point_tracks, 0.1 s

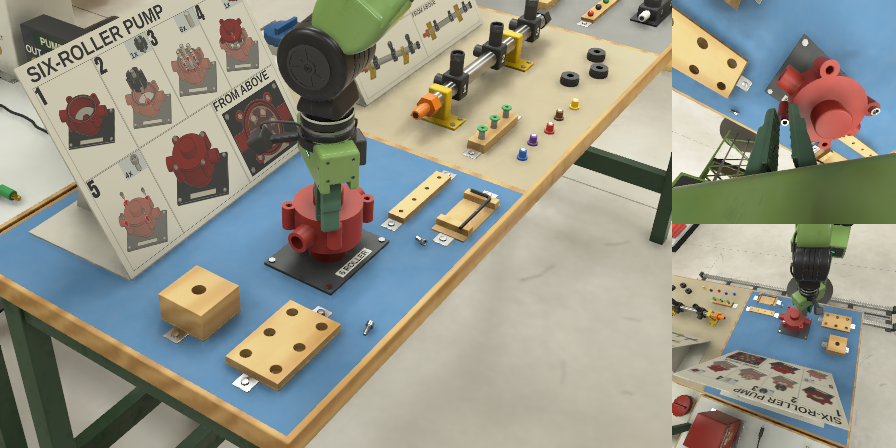R -11 3 1202, 0 81 59, -28 -56 78, 14. Camera 795, 1 -81 -59
0: (326.3, 143.7, 1.132)
1: (330.1, 232.9, 1.189)
2: (322.7, 217.6, 1.216)

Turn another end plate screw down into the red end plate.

0: (335.6, 144.8, 1.130)
1: (338.6, 234.0, 1.188)
2: (331.1, 218.6, 1.214)
